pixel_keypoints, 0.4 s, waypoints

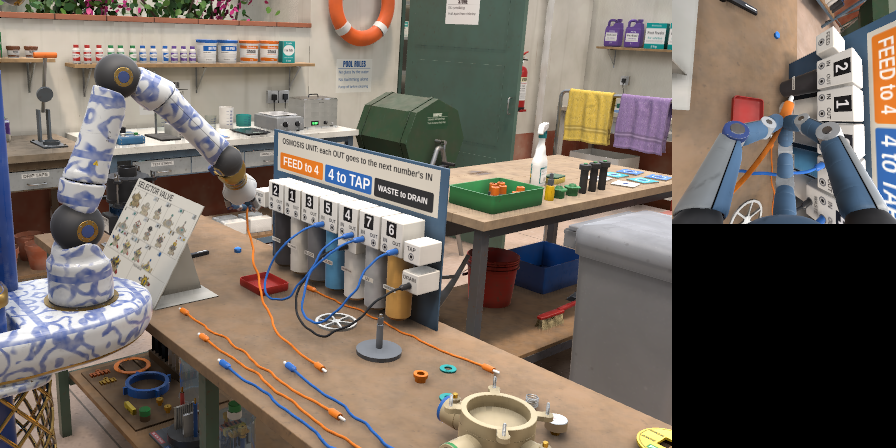R -242 -51 1996, 8 40 91, 91 -39 9, 2, tips 0 -9 146, 6 3 145, -8 7 148. Base. Camera 741, 4 -96 -26

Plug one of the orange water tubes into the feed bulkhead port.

R389409531408441526413439523t500506497i495497498m508493495 B500500500
